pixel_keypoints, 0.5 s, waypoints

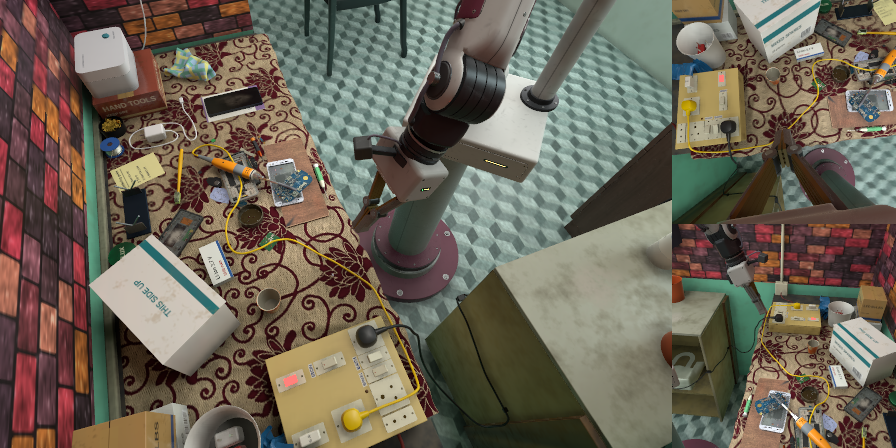R 47 -2 635, -39 58 72, -42 -80 42, 0. Camera 743, 1 -51 -86

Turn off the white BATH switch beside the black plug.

R639596438583660411577643414
